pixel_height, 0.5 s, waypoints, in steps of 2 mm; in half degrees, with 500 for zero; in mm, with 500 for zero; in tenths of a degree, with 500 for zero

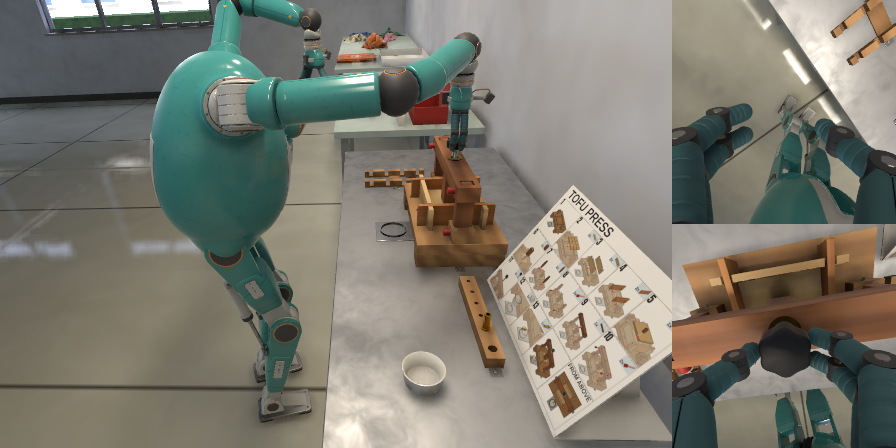R 306 395 1085, 0 100 0, -16 0 -99, 40, tips 0 -29 145, 12 29 147, -12 28 146. L -87 348 1519, 0 100 1, 71 0 -70, 56, tips 0 37 146, 12 -36 147, -12 -36 146. Base. Camera 1418, -2 51 86, 100 5 0

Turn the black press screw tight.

R455141511500500500517t500491500i500508500m500509500 L315092535500500500501t500501500i500500500m500500500
